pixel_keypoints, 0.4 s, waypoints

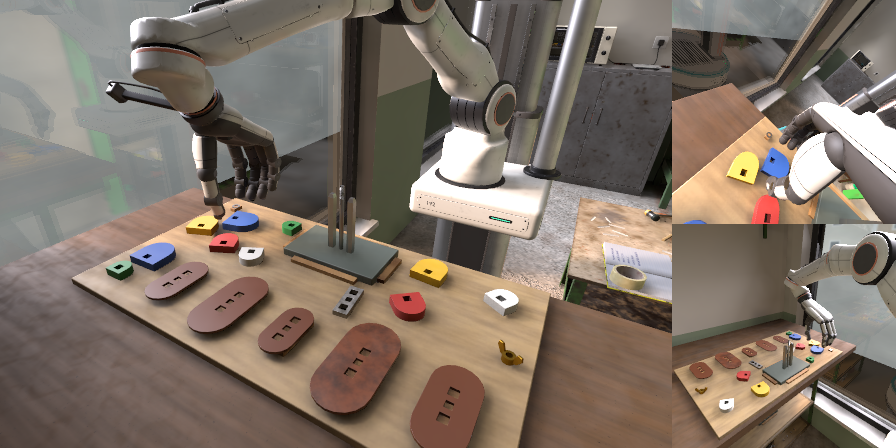R -195 -48 745, -1 89 46, 31 -44 84, 67, tips 22 23 177, 30 111 178, 6 111 178, -18 111 173, -39 114 155. Base. Camera 380, 1 -88 -47

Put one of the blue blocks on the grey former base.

R389399525384504522409474525t500500500i500499500m500500500r500500500l500500500 B500500500
